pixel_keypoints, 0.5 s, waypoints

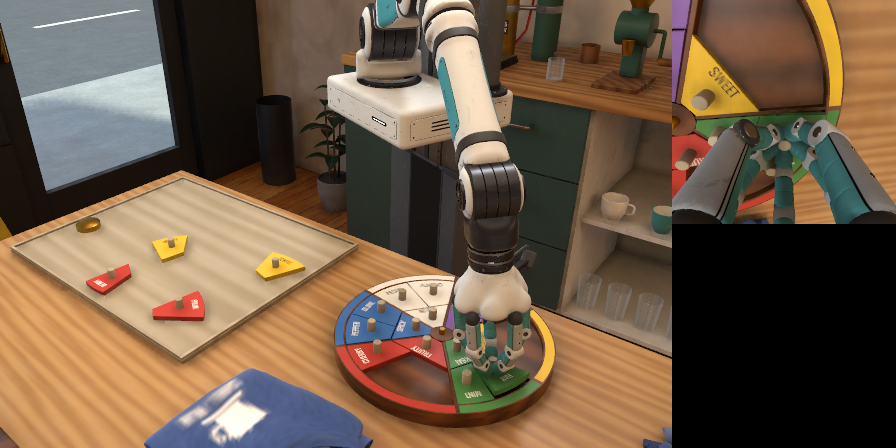R 220 192 877, 10 93 37, -15 38 -91, 7, tips 0 -12 146, 12 -4 147, 7 10 146, -6 9 147, -10 -3 146. Base. Camera 637, -3 -88 -47

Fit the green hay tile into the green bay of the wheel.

R664602485655701496657716504t500513493i482506489m489485489r511485489l517506489 B500500500
